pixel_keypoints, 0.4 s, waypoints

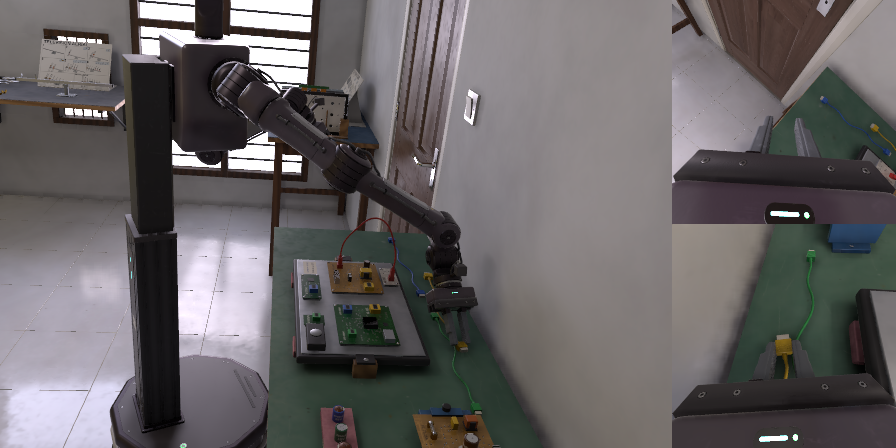R 291 271 1328, 13 92 -37, -96 2 -29, 22. L -35 -219 1795, 44 69 58, 66 19 -73, 30. Base. Camera 768, 9 -91 -40

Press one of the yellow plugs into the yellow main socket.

R613595499628668497620669502 L472352500 B500500500
